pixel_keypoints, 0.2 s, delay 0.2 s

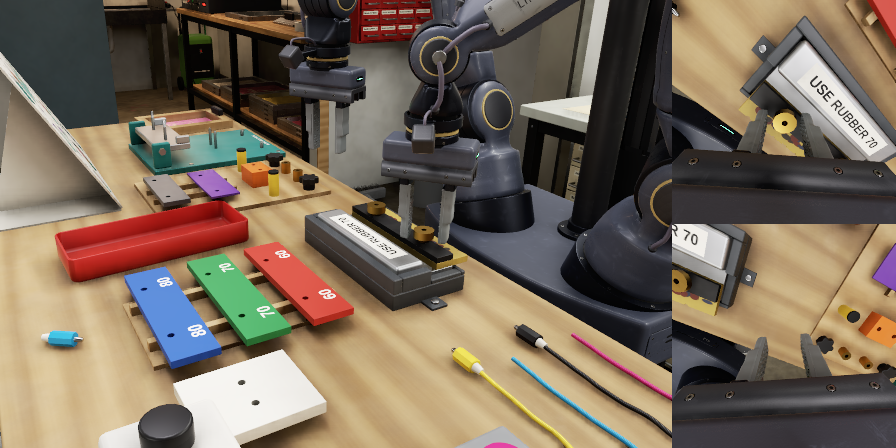R -14 -129 976, -1 92 39, -86 -21 46, 38. L 114 8 788, -1 92 40, -94 -15 31, 38. Base. Camera 1243, 1 -92 -40

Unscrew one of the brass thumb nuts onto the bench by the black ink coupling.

R490264500 L594374500579495521595521478 B500500500
